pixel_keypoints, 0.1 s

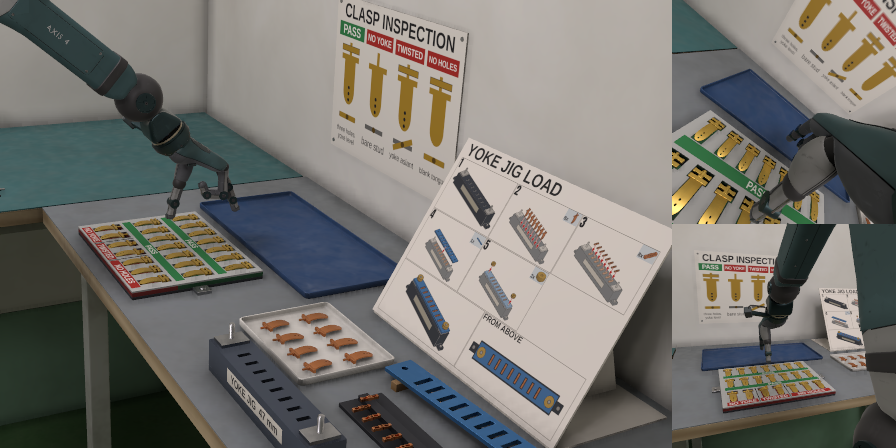R -227 -26 1725, -7 92 39, 90 -11 41, 68, tips 15 -9 124, 15 105 124, 6 43 72. Base. Camera 672, 6 -93 -35

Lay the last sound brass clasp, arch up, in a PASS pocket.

R370360467341467468396461466t500498499i500500500m500500502
